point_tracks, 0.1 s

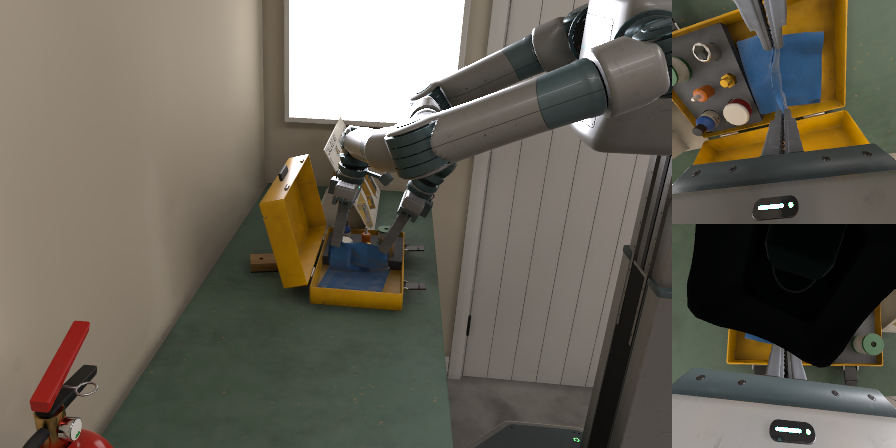R 120 56 1513, -44 79 43, 22 -37 90, 2. L 2 41 1537, -20 89 41, -22 37 -90, 3. Base. Camera 738, 3 -92 -38
0: (407.8, 206.8, 1.461)
1: (383.3, 247.9, 1.503)
2: (384.6, 244.2, 1.523)
10: (345.7, 195.8, 1.488)
11: (334.8, 241.4, 1.527)
12: (336.8, 237.8, 1.548)
base: (0.000, 0.000, 0.000)

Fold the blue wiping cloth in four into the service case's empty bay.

0: (405.7, 224.4, 1.444)
1: (380.9, 265.3, 1.487)
2: (382.2, 261.8, 1.505)
10: (342.4, 213.1, 1.470)
11: (331.5, 258.5, 1.511)
12: (333.3, 255.1, 1.529)
